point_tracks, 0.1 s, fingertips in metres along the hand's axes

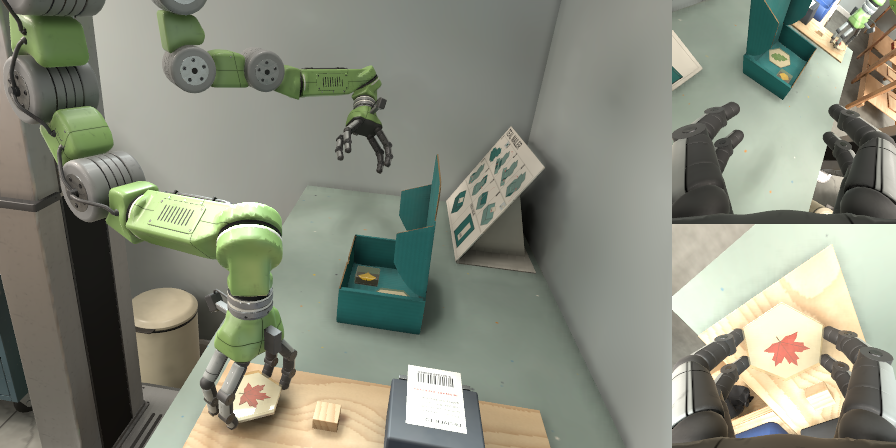R -124 247 715, -7 91 41, 62 -28 73, 85, tips 18 -51 146, 18 50 147, -18 51 146, -18 -50 146. L 71 -165 1243, -3 90 -44, -87 -23 -43, 99, tips 19 58 147, 18 -58 147, -18 -58 147, -18 57 147. Base. Camera 1381, 7 -91 -41
0: (249.4, 324.8, 0.666)
1: (221.1, 412.9, 0.677)
2: (275.3, 374.5, 0.753)
3 thumb: (0.018, -0.051, 0.146)
4 index: (0.018, 0.050, 0.147)
5 middle: (-0.018, 0.051, 0.146)
6 ring: (-0.018, -0.050, 0.146)
10: (363.3, 119.5, 1.295)
11: (342.8, 150.7, 1.218)
12: (382.8, 164.5, 1.269)
13 thumb: (0.019, 0.058, 0.147)
14 index: (0.018, -0.058, 0.147)
15 middle: (-0.018, -0.058, 0.147)
16 ring: (-0.018, 0.057, 0.147)
base: (0.000, 0.000, 0.000)

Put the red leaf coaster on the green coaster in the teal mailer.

0: (249.7, 324.6, 0.667)
1: (226.8, 408.8, 0.685)
2: (271.1, 377.4, 0.747)
3 thumb: (0.018, -0.031, 0.145)
4 index: (0.018, 0.020, 0.144)
5 middle: (-0.018, 0.020, 0.143)
6 ring: (-0.018, -0.019, 0.143)
10: (363.3, 119.5, 1.296)
11: (342.7, 150.7, 1.218)
12: (382.9, 164.5, 1.269)
16 ring: (-0.018, 0.057, 0.146)
